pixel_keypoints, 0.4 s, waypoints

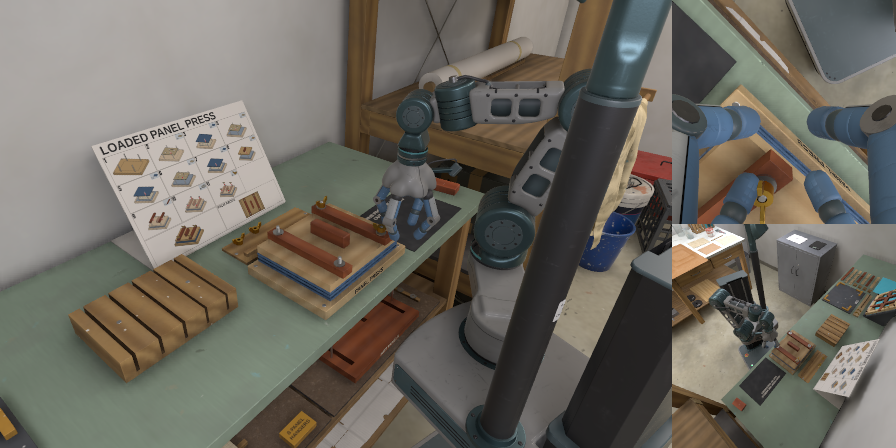R 149 5 1024, -2 84 54, -61 42 -67, 54, tips 0 -37 157, 36 0 157, 0 36 157, -40 0 158. Base. Camera 666, 2 -84 -54

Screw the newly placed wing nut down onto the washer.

R566439473569501477550525471t500500500i500500500m500501500r507500498 B500500500
